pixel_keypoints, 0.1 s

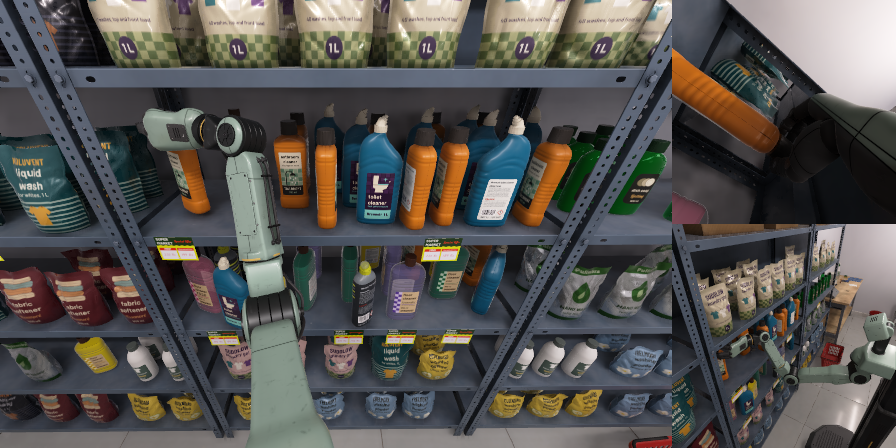R -385 -233 637, -43 -50 75, -90 22 -37, 36, tips 21 29 148, 31 85 150, 9 84 150, -13 52 67. Base. Head 0 31. Camera 1512, 0 -85 -52

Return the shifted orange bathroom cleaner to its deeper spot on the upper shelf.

R344366549353346537334349546t499526492i498486497m499488496r500500500
